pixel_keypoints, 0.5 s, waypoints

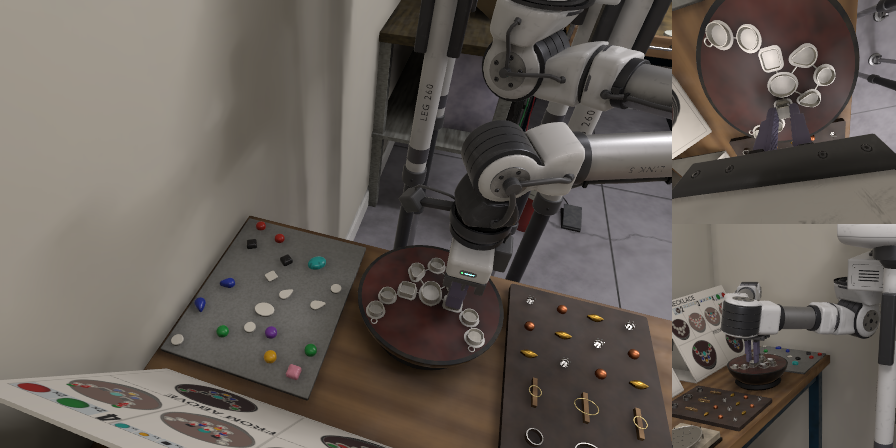R 166 94 603, -1 71 71, 32 -67 67, 17. Camera 590, 1 -71 -71

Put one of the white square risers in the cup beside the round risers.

R637515508615627498620583514
